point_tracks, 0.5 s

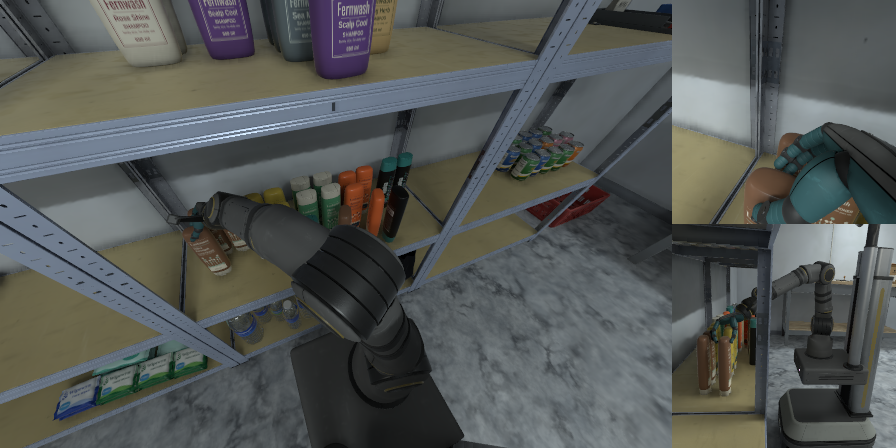R -362 13 573, -61 64 46, -32 -74 60, 38, tips 13 11 105, 18 61 106, 3 62 106. Base. Camera 640, 0 -66 -75
0: (209.8, 195.5, 0.517)
1: (192.6, 237.0, 0.556)
2: (193.9, 220.0, 0.590)
3: (0.013, 0.011, 0.105)
4: (0.018, 0.061, 0.106)
5: (0.003, 0.062, 0.106)
base: (0.000, 0.000, 0.000)

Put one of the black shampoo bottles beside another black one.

0: (235.4, 180.3, 0.496)
1: (219.5, 230.2, 0.529)
2: (214.7, 204.5, 0.575)
3: (0.013, -0.001, 0.105)
4: (0.018, 0.078, 0.106)
5: (0.003, 0.079, 0.105)
